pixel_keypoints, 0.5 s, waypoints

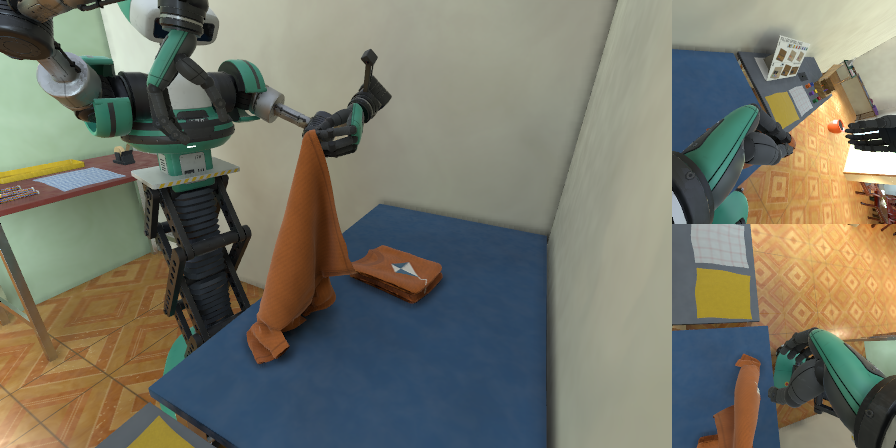R -219 -162 565, 42 77 48, -83 54 -13, 57, tips 15 11 124, 21 83 125, 4 83 125, -13 84 121, -28 85 109. L -47 -178 708, -92 34 -19, -39 -71 59, 0, tips 15 -41 125, 22 -49 125, 5 -50 126, -12 -47 122, -28 -49 109. Base. Camera 585, 1 -91 -41

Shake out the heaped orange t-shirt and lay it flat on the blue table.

R309250454376347507333384463t500500500i500500500m500500500r500500500l500501500 L527319497476348488480354487t507453470i496526485m500515491r500499500l500500500
